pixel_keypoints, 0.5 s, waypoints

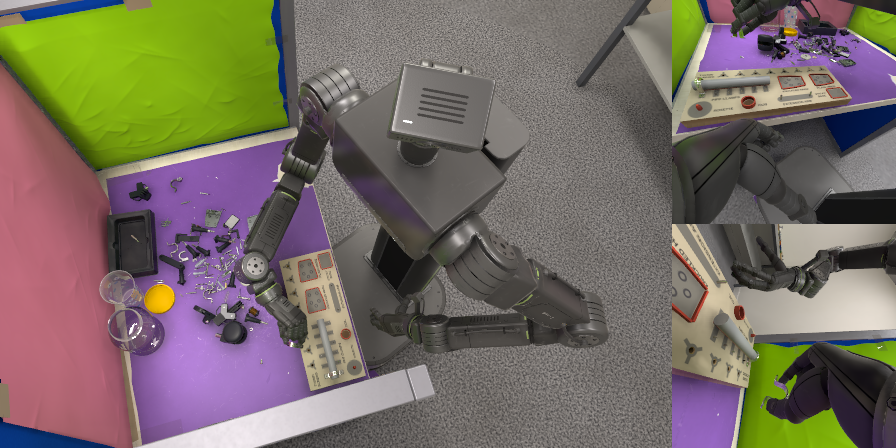R -101 276 1264, -2 94 33, 93 14 -35, 11, tips 14 22 105, 13 56 105, 6 36 57, -9 34 50, -18 34 45. L 139 205 1368, 5 -37 93, 89 -40 -21, 81, tips 13 10 103, 18 -89 104, 3 -90 105, -11 -90 102, -24 -88 86. Base. Camera 1385, 4 -36 -93

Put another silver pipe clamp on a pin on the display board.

R484631529490700513498698523t500505499i501495499m500500502r501500501l501499501 L555658500 B500500500
